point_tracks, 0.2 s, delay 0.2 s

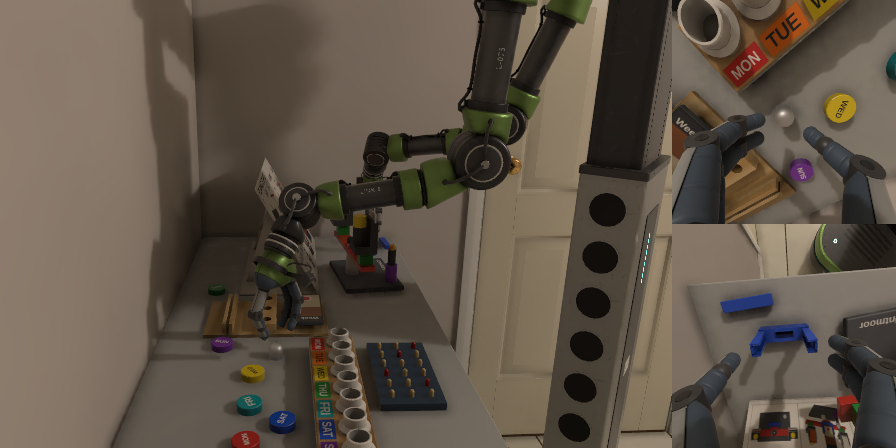R 103 -9 1759, -2 96 28, 10 28 -95, 97, tips 0 -58 146, 12 56 147, -12 56 147. L -115 196 1143, -2 96 28, -62 21 -76, 42, tips 0 30 145, 12 -29 146, -12 -29 147. Base. Camera 578, 2 -96 -28
0: (371.3, 180.2, 1.725)
1: (366.8, 214.8, 1.814)
2: (372.9, 225.8, 1.703)
3: (0.000, -0.058, 0.146)
4: (0.012, 0.056, 0.147)
5: (-0.012, 0.056, 0.147)
10: (274.2, 266.4, 1.110)
11: (263.5, 330.9, 1.120)
12: (285.8, 319.9, 1.167)
13: (0.000, 0.030, 0.145)
14: (0.012, -0.029, 0.146)
15: (-0.012, -0.029, 0.147)
base: (0.000, 0.000, 0.000)

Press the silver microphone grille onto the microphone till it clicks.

0: (371.3, 180.3, 1.725)
1: (366.8, 214.8, 1.815)
2: (372.9, 225.8, 1.703)
5: (-0.012, 0.057, 0.147)
10: (274.4, 269.8, 1.112)
11: (263.6, 334.2, 1.121)
12: (285.9, 323.1, 1.168)
13: (0.000, 0.029, 0.145)
